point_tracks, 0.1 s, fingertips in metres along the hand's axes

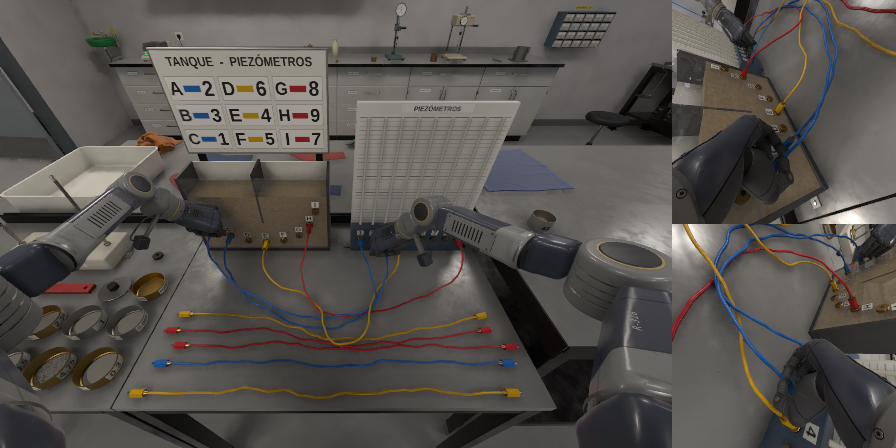R 151 90 771, 23 46 86, -97 11 20, 0, tips 19 39 106, 19 55 109, 7 44 63, -10 43 56, -22 42 51. L -358 33 747, -16 39 90, -99 -5 -16, 0, tips 17 -38 105, 19 -51 107, 7 -45 64, -10 -43 57, -22 -41 51. Base. Head 0 41. Camera 622, 0 -75 -66
0: (382.7, 236.7, 0.668)
1: (388.8, 252.9, 0.769)
2: (382.1, 253.5, 0.773)
3 thumb: (0.019, 0.039, 0.106)
4 index: (0.019, 0.055, 0.109)
5 middle: (0.007, 0.044, 0.063)
6 ring: (-0.010, 0.043, 0.056)
7 little: (-0.022, 0.042, 0.051)
10: (198.4, 217.1, 0.638)
11: (207.8, 234.1, 0.745)
12: (215.1, 234.4, 0.748)
13 thumb: (0.017, -0.038, 0.105)
14 index: (0.019, -0.051, 0.107)
15 middle: (0.007, -0.045, 0.064)
16 ring: (-0.010, -0.043, 0.057)
17 little: (-0.022, -0.041, 0.051)
base: (0.000, 0.000, 0.000)
head: (0.000, 0.720)

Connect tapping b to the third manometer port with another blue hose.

0: (382.7, 236.6, 0.669)
1: (388.8, 252.9, 0.770)
2: (382.1, 253.4, 0.774)
3 thumb: (0.019, 0.050, 0.099)
4 index: (0.022, 0.041, 0.100)
5 middle: (0.007, 0.044, 0.064)
7 little: (-0.021, 0.041, 0.052)
10: (198.1, 216.5, 0.638)
11: (207.5, 233.6, 0.744)
12: (214.8, 233.9, 0.748)
13 thumb: (0.021, -0.061, 0.091)
14 index: (0.024, -0.032, 0.092)
16 ring: (-0.010, -0.043, 0.056)
base: (0.000, 0.000, -0.001)
head: (-0.003, 0.719)
